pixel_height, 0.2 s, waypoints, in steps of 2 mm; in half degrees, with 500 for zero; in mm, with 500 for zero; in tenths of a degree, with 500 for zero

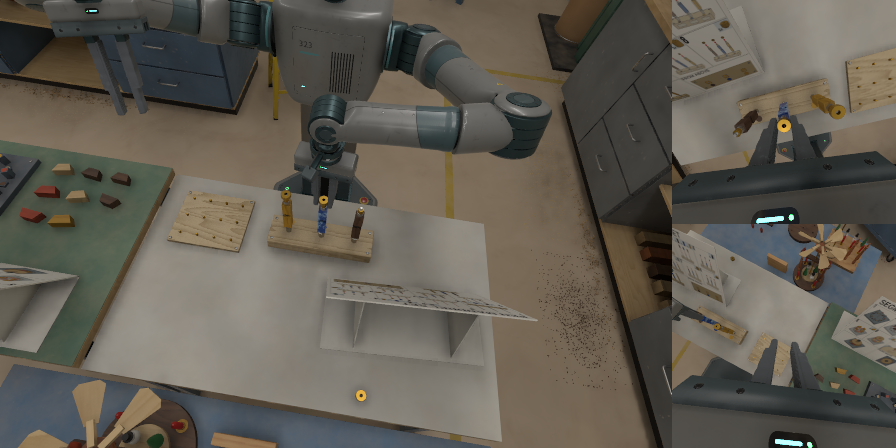R -341 467 519, 8 92 -38, -98 0 -20, 25. L 19 720 505, 0 100 0, -97 0 25, 24. Base. Camera 1756, 6 85 52, 100 -7 0

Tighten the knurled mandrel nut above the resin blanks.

R131105644500500500500 L322199518500572500476 B500500500
